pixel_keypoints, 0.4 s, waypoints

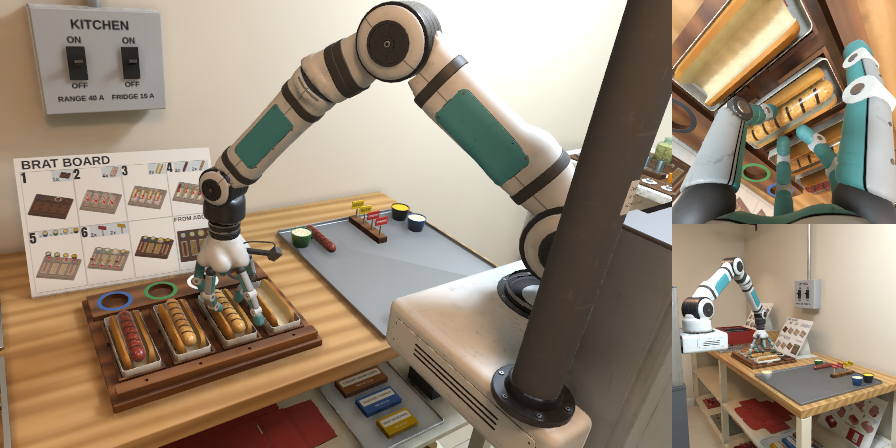R -224 151 1038, -9 89 44, -85 16 -50, 34, tips 0 -26 147, 96 -31 142, 15 19 147, -15 19 147, -95 -31 142. Base. Camera 688, 9 -89 -44

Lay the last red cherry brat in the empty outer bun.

R404501531417573529389582527t500499500i513496490m502503500r499502500l486495490 B500500500
